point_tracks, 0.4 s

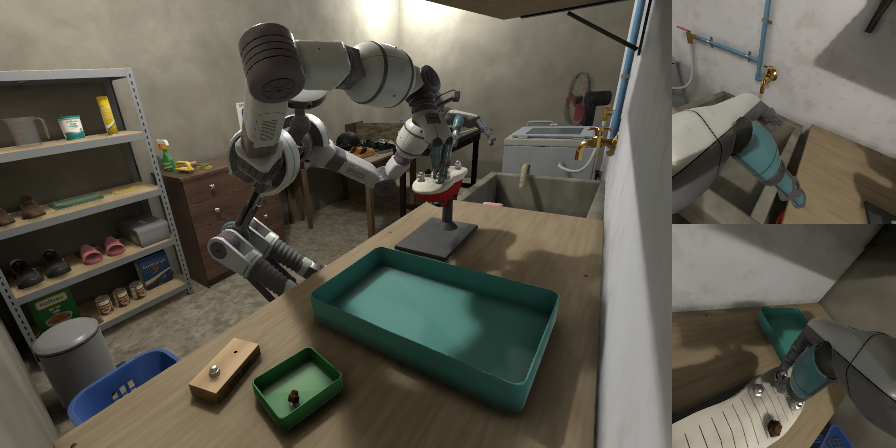R 275 -132 919, 11 92 38, -2 38 -92, 3, tips 20 41 153, 24 73 154, 9 56 79. L 533 -323 1339, 6 90 -43, -99 10 6, 119, tips 21 13 152, 30 -130 154, 6 -130 154. Camera 467, -8 -92 -37
0: (437.9, 127.6, 0.874)
1: (436.8, 172.5, 0.930)
2: (439.0, 174.7, 0.909)
3: (0.020, 0.041, 0.153)
4: (0.024, 0.073, 0.154)
5: (0.009, 0.056, 0.079)
10: (464.9, 116.3, 1.391)
11: (453.7, 142.1, 1.344)
12: (490.1, 138.0, 1.335)
13: (0.021, 0.013, 0.152)
14: (0.030, -0.130, 0.154)
15: (0.006, -0.130, 0.154)

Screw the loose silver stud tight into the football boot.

0: (438.2, 127.5, 0.877)
1: (438.4, 172.4, 0.931)
2: (437.0, 174.7, 0.911)
3: (0.019, 0.042, 0.153)
4: (0.024, 0.075, 0.154)
10: (465.0, 116.3, 1.391)
11: (453.8, 142.1, 1.344)
12: (490.1, 138.0, 1.335)
